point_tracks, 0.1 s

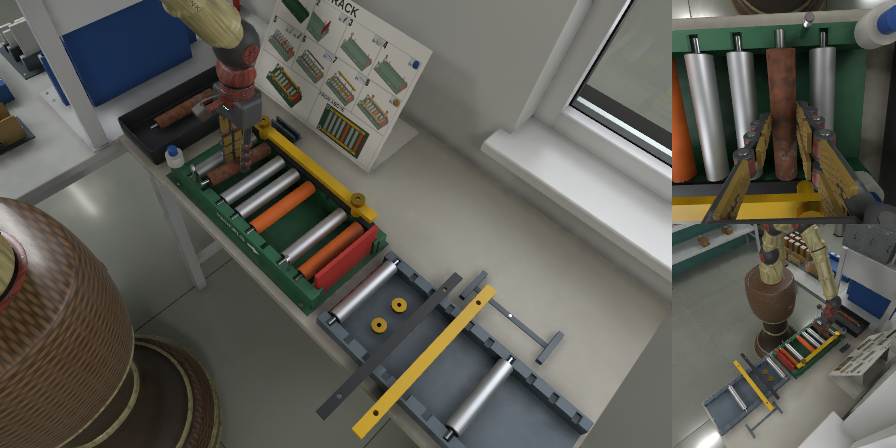R -209 -140 1064, -14 61 78, -70 -61 36, 29. Camera 1694, 6 -55 -84
0: (236.8, 114.2, 0.970)
1: (245.0, 164.2, 1.055)
2: (230.6, 151.4, 1.072)

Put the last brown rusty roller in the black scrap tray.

0: (237.6, 112.0, 0.967)
1: (242.1, 162.0, 1.051)
2: (230.9, 151.9, 1.065)
